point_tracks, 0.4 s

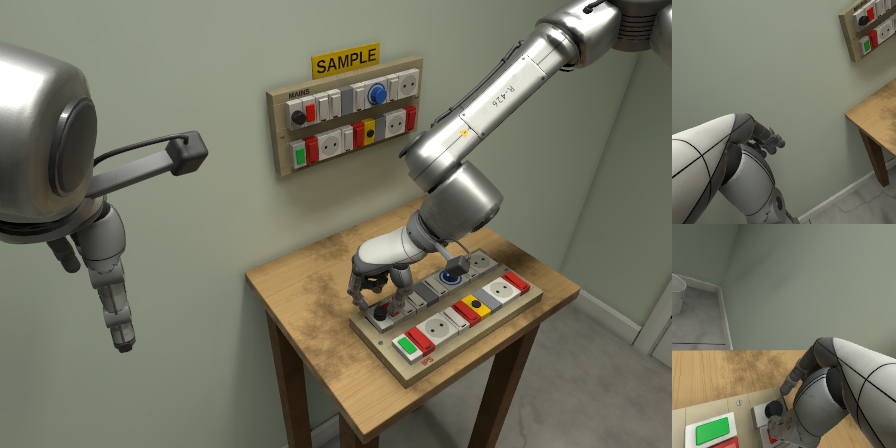R 67 131 726, 3 80 60, -98 -10 17, 16, tips 15 28 134, 16 74 135, 7 46 80, -11 43 71. L -202 59 414, 3 80 60, 56 49 -67, 104, tips 9 10 133, 25 -112 135, 6 -113 135, -11 -113 131. Base. Camera 605, -2 -80 -60
0: (379.4, 247.0, 0.654)
1: (388.2, 305.9, 0.723)
2: (366.0, 303.1, 0.729)
3: (0.015, 0.028, 0.134)
4: (0.016, 0.074, 0.135)
5: (0.007, 0.046, 0.080)
6: (-0.011, 0.043, 0.071)
10: (63.3, 174.3, 0.342)
11: (131.1, 331.4, 0.372)
12: (99.9, 252.0, 0.455)
13: (0.009, 0.010, 0.133)
14: (0.025, -0.112, 0.135)
15: (0.006, -0.113, 0.135)
16: (-0.011, -0.113, 0.131)
base: (0.000, 0.000, 0.000)

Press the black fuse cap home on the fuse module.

0: (384.5, 238.8, 0.644)
1: (392.9, 299.3, 0.712)
2: (370.4, 296.5, 0.718)
4: (0.016, 0.073, 0.135)
5: (0.007, 0.047, 0.080)
10: (62.8, 174.6, 0.342)
11: (130.7, 331.8, 0.372)
12: (99.6, 252.3, 0.455)
